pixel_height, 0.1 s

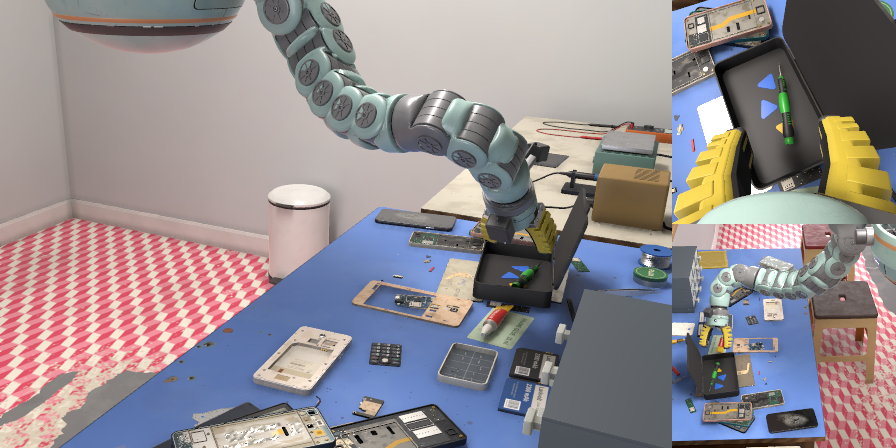R 283 375 1023, 35 77 54, 84 -1 -54, 54. Camera 472, 1 33 94, 100 -3 0

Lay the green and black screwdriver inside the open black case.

R518228113501500500499
